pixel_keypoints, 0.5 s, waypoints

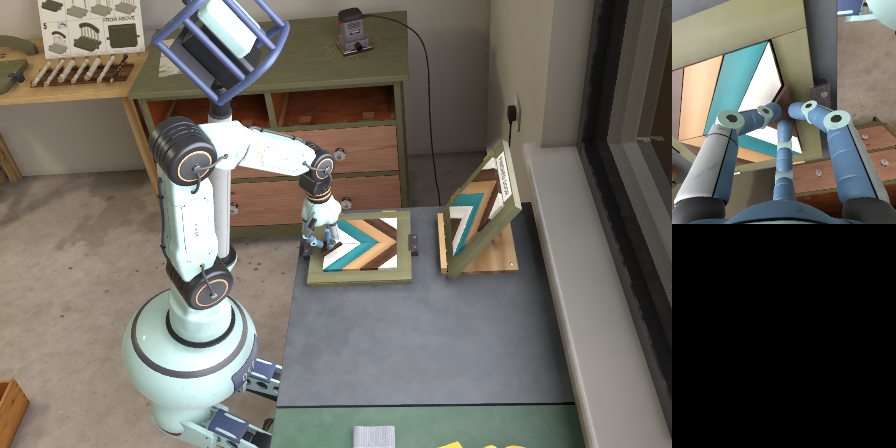R -25 44 1764, 10 73 68, -66 -47 59, 13, tips 0 -13 147, 12 8 146, -13 9 147. Base. Camera 1226, -11 -75 -65

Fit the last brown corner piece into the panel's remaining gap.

R487474504494531506489524502t500507497i493495496m508494495 B500500500
